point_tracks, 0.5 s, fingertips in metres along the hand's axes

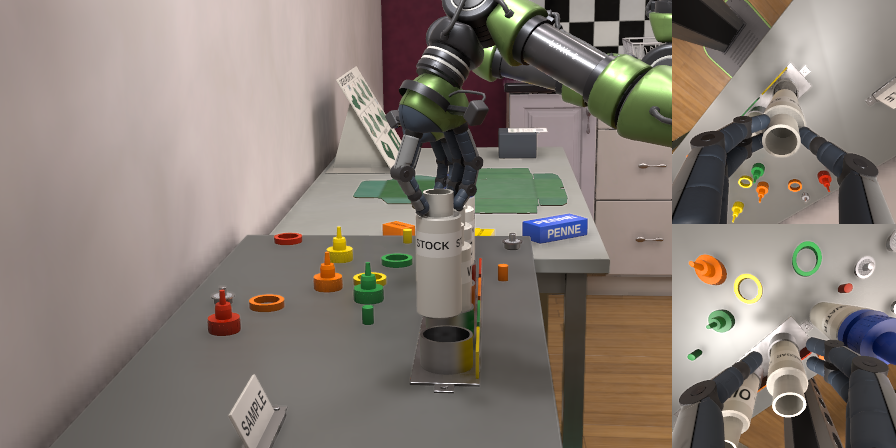R 148 -48 1597, 6 96 26, 68 -23 69, 48, tips 0 -33 145, 12 32 147, -12 32 146. L 124 -30 1239, 6 97 26, -86 18 -49, 29, tips 0 22 145, 12 -23 146, -12 -23 146. Base. Camera 483, -3 -97 -23
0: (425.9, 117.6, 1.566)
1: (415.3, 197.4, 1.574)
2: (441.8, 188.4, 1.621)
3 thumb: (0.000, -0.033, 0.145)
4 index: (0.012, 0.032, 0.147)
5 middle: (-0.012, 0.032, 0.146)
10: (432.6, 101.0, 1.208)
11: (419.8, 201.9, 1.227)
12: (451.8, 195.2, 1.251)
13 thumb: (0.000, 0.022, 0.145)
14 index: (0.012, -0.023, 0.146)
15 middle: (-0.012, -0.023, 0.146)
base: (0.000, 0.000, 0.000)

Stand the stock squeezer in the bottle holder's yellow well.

0: (374.5, 131.7, 1.692)
1: (361.5, 204.5, 1.707)
2: (393.8, 198.3, 1.737)
3 thumb: (0.000, -0.032, 0.145)
4 index: (0.012, 0.031, 0.147)
5 middle: (-0.012, 0.031, 0.147)
10: (440.0, 114.3, 1.204)
11: (432.4, 214.4, 1.226)
12: (454.1, 209.4, 1.243)
13 thumb: (0.000, 0.010, 0.141)
14 index: (0.012, -0.013, 0.144)
15 middle: (-0.012, -0.013, 0.144)
